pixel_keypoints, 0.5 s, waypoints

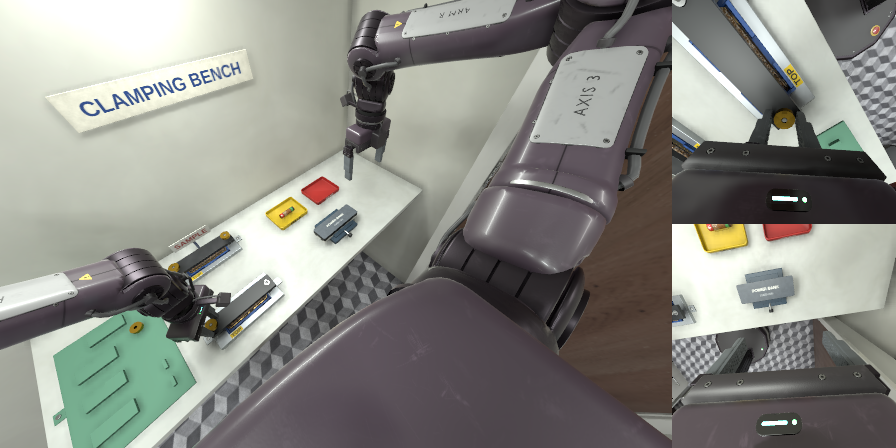R 78 -161 619, 0 63 78, 74 -52 42, 110. L -320 257 573, 0 63 78, 4 78 -63, 34. Base. Camera 660, 0 -63 -78

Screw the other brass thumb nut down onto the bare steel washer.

R532349500510427500542398500 L346622476367666476375627486 B500500500
